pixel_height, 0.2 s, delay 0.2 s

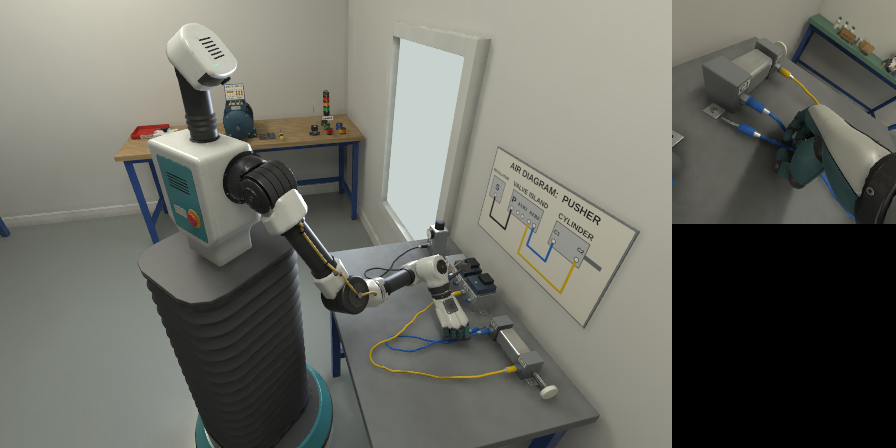R 365 879 715, 19 98 3, 30 -3 -95, 4, tips 17 33 107, 18 61 108, 7 43 74, -10 40 66, -22 39 60. Base. Camera 892, 0 55 83, 100 1 0

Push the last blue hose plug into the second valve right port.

R457337000499498501501t500500500i499500500m500500500r500500500l500500500 B500500500
